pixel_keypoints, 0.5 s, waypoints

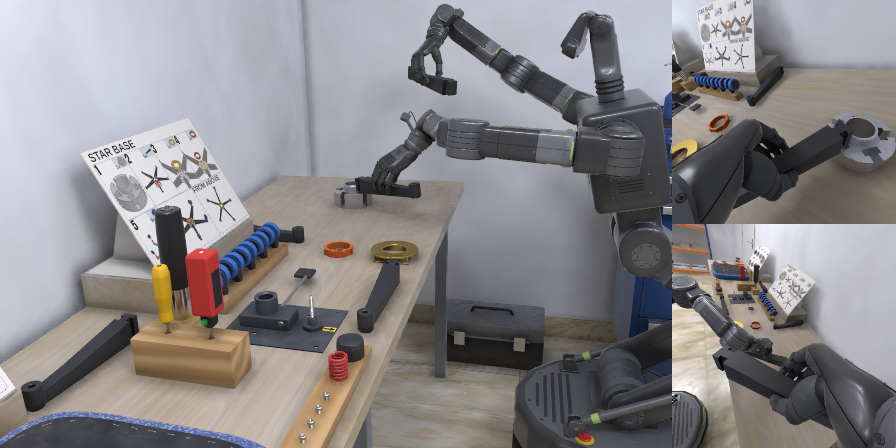R 298 -448 1970, 22 98 -3, -88 18 -43, 27, tips 17 27 124, 21 70 125, 4 68 125, -12 66 121, -28 65 109. L 144 -115 1879, -14 78 62, 87 -20 45, 27, tips 17 -27 124, 20 -70 126, 4 -68 125, -12 -65 122, -28 -64 109. Base. Camera 591, -4 -95 -32

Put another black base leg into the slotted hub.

R586226500599282498590283501t501531487i500484496m500489496r500495499 L557396502552445501543446505t501469487i500516496m500509497r501505498l500500500 B500500500
